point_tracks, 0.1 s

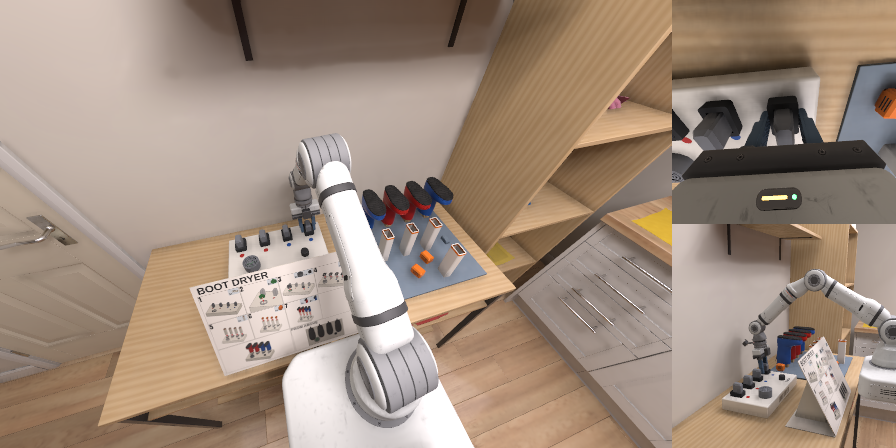R -118 16 963, 5 79 61, 96 -22 20, 39. Base. Head -17 47. Camera 792, 0 -68 -73
0: (303.1, 202.8, 0.890)
1: (300.1, 228.4, 0.957)
2: (313.8, 225.3, 0.969)
base: (0.000, 0.000, 0.000)
head: (-0.297, 0.821)

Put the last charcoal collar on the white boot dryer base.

0: (303.2, 203.7, 0.893)
1: (300.9, 228.9, 0.961)
2: (313.2, 226.1, 0.971)
